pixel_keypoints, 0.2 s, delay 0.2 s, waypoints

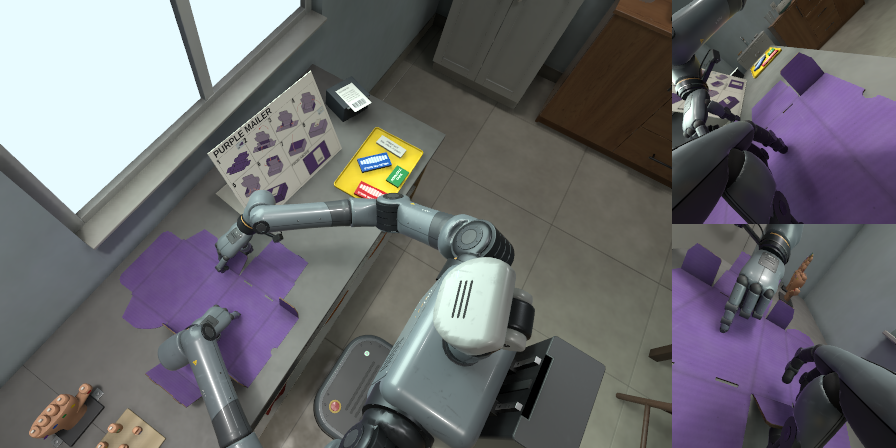R -303 110 1261, -16 51 85, -78 46 -42, 32, tips 17 13 110, 27 79 111, 6 44 75, -13 40 67. L -317 291 1190, -13 36 92, -54 76 -37, 66, tips 17 12 121, 28 -98 125, 6 -44 75, -13 -40 67. Camera 1232, 6 -44 -90

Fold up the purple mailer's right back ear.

R381540464392562466377573469t501501500i500500500m500500499r500500500 L383646515380671515397640511t498495501i499509502m500500500r500500500
